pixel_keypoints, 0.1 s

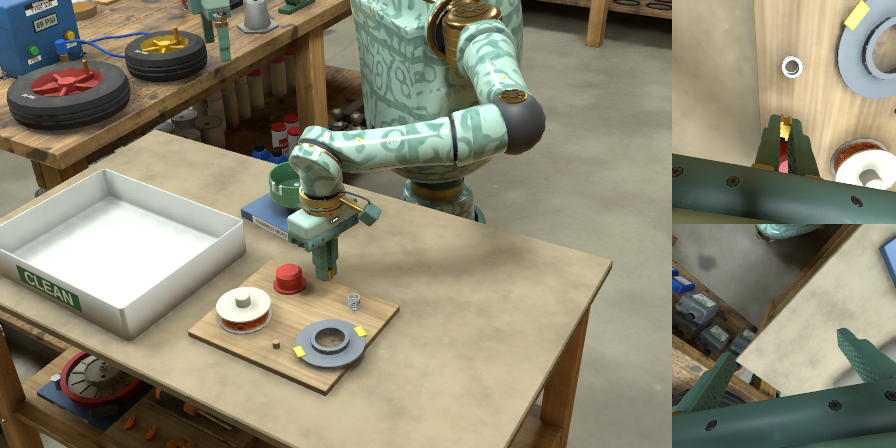R -247 -369 1643, 4 83 55, 40 49 -78, 110. L -16 74 1281, 4 84 55, -70 41 -58, 10. Base. Camera 826, -4 -83 -55

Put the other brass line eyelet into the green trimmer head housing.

R373150500 L475437517475535519483527514 B500500500
